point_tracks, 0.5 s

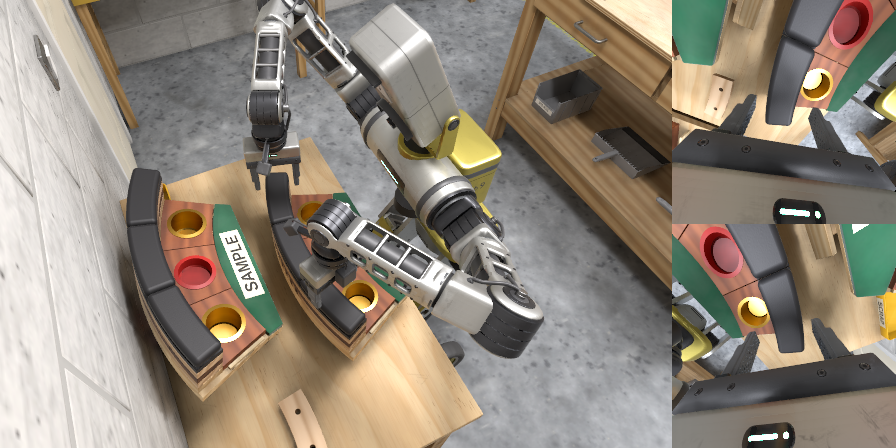R -130 -94 1100, 0 59 81, -99 14 -9, 74. L -5 120 946, 1 58 81, 75 -54 38, 74. Base. Camera 1052, 0 -58 -81
0: (269.8, 141.0, 1.003)
1: (297.1, 177.5, 1.104)
2: (254.4, 183.0, 1.095)
10: (331.4, 253.0, 0.848)
11: (350.5, 272.3, 0.964)
12: (313.3, 301.8, 0.928)
base: (0.000, 0.000, 0.000)

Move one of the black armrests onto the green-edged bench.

0: (271.6, 149.7, 1.019)
1: (298.2, 184.6, 1.121)
2: (256.3, 190.5, 1.112)
10: (331.1, 253.1, 0.848)
11: (350.3, 272.3, 0.964)
12: (313.0, 301.8, 0.928)
